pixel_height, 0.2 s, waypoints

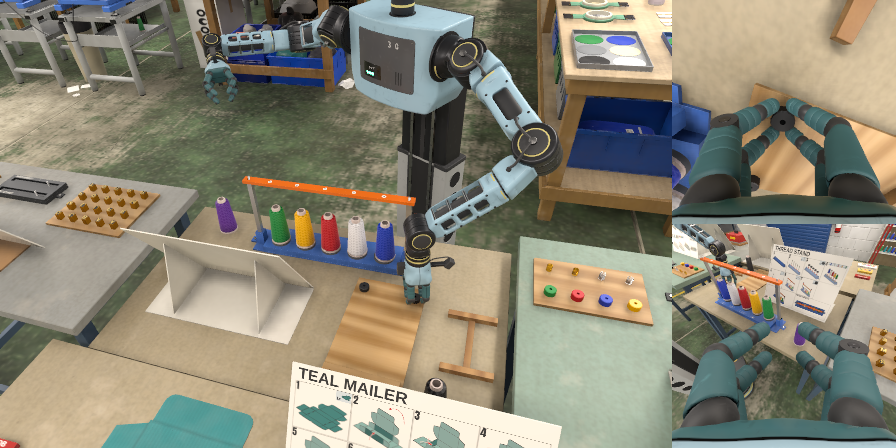R -406 626 1425, 23 40 -89, -97 0 -25, 28, tips 18 -22 131, 19 22 131, -19 22 131, -19 -22 131. L 142 943 822, 0 100 0, 4 0 -100, 6, tips 19 10 131, 19 -12 131, -19 -13 132, -19 9 131. Base. Camera 968, -4 64 77, 100 7 0

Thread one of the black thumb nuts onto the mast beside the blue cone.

R222094342500500500499i500500500m500501500r500500500 L414296024500500500495t500495500i500504500m500507499r500496500 B500500500
